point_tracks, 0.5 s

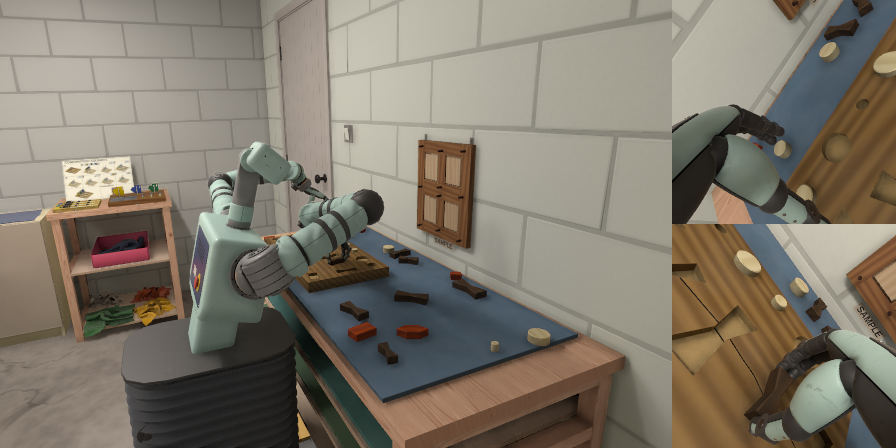R 3 120 1465, 2 96 27, 81 -17 56, 46, tips 12 9 105, 18 67 105, 4 67 105. L -71 -45 1763, 3 97 26, -99 7 -13, 81, tips 13 10 103, 18 -89 104, 3 -90 105. Base. Camera 568, -3 -96 -27
0: (335.1, 224.2, 1.433)
1: (328.0, 260.1, 1.447)
2: (343.5, 255.8, 1.483)
3: (0.012, 0.009, 0.105)
4: (0.018, 0.067, 0.105)
5: (0.004, 0.067, 0.105)
10: (316.6, 183.3, 1.732)
11: (305.6, 212.9, 1.756)
12: (329.9, 211.4, 1.769)
13: (0.013, 0.010, 0.103)
14: (0.018, -0.089, 0.104)
15: (0.003, -0.090, 0.105)
base: (0.000, 0.000, 0.000)

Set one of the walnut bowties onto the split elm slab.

0: (335.0, 225.2, 1.434)
1: (329.5, 260.6, 1.451)
2: (341.8, 257.2, 1.481)
4: (0.018, 0.066, 0.105)
5: (0.004, 0.066, 0.105)
10: (316.7, 183.4, 1.732)
11: (305.7, 213.0, 1.757)
12: (330.0, 211.5, 1.770)
